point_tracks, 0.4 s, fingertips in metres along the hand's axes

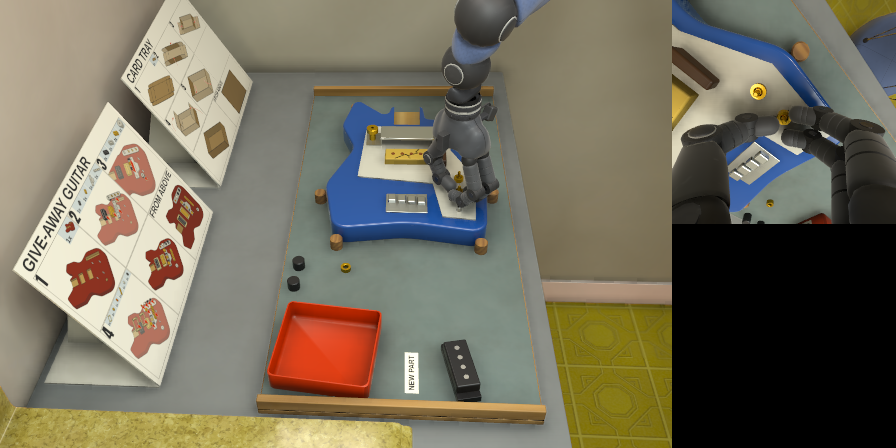R 220 -55 1316, 5 75 66, 61 50 -61, 6, tips 0 -17 159, 15 15 161, -15 8 158. Base. Camera 911, -5 -74 -67
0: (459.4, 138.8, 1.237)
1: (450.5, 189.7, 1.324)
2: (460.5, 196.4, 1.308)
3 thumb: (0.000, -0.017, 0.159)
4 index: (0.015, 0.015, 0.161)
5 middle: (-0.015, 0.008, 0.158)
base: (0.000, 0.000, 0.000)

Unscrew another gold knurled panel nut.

0: (462.7, 140.1, 1.234)
1: (453.1, 193.9, 1.316)
2: (464.2, 194.4, 1.313)
3 thumb: (0.000, -0.010, 0.155)
4 index: (0.015, 0.007, 0.157)
5 middle: (-0.015, 0.006, 0.158)
